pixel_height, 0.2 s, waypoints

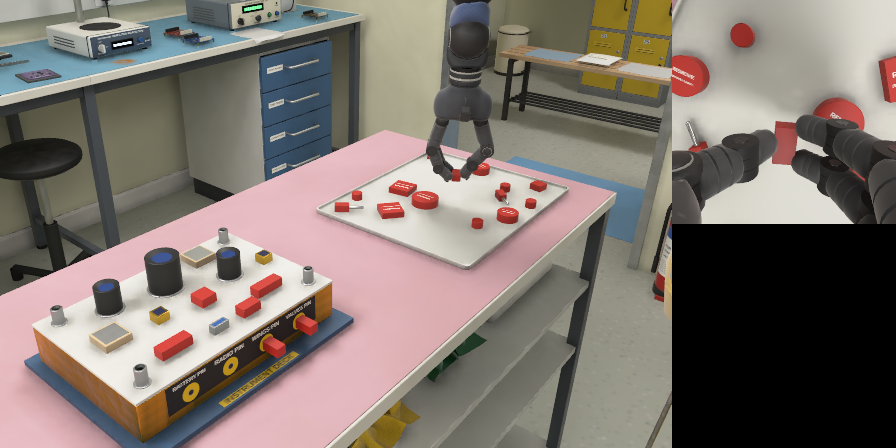R 246 528 1254, 0 100 1, -98 0 18, 12, tips 0 -17 176, 15 18 178, -15 17 178. Base. Camera 616, 0 46 89, 100 0 0

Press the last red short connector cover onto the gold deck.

R441172102499471500489t500521489i500481493m500482493 B500500500
